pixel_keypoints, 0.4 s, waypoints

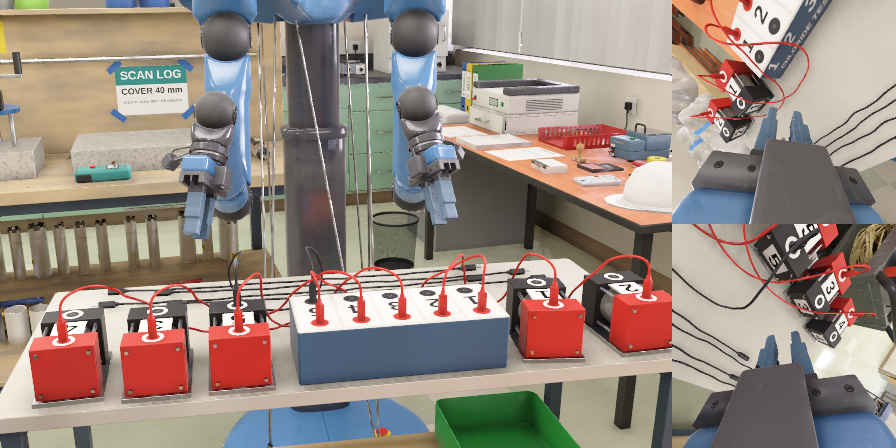R -244 11 1289, -11 97 -24, -29 -26 -92, 22. L 199 -15 1355, 20 95 -24, -50 31 81, 22. Base. Camera 1399, -1 -96 -29

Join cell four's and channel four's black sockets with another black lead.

R381426528356518535352512534 L616409531643494544652486541 B500500500
